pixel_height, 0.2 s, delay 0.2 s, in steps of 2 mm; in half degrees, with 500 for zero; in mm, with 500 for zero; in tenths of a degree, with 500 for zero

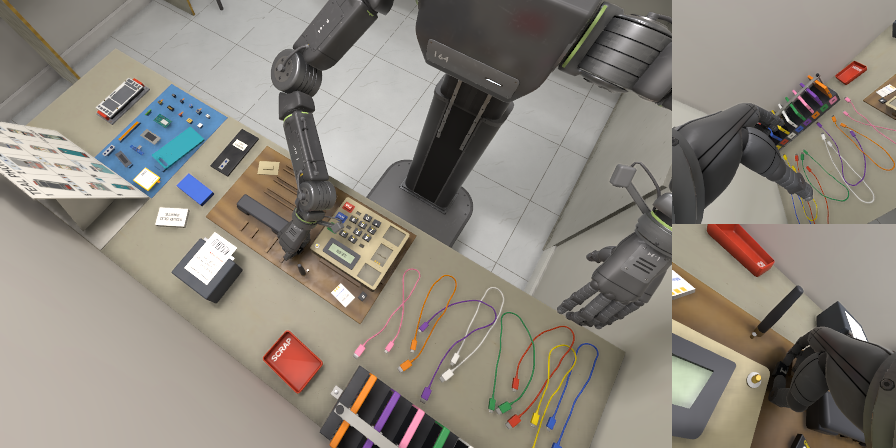R -127 901 273, 0 100 1, -72 1 -69, 9, tips 14 24 90, 15 53 92, 6 36 59, -8 34 53, -18 33 49. L 347 531 105, 0 100 0, 58 0 81, 81, tips 13 10 103, 18 -89 104, 3 -90 105, -11 -90 102, -24 -88 86. Base. Camera 1738, -3 93 36, 100 3 0

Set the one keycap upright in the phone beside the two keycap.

R296245435500496500491t500504499i501495499m500500495r500500498l500500497 L579282604 B500500500
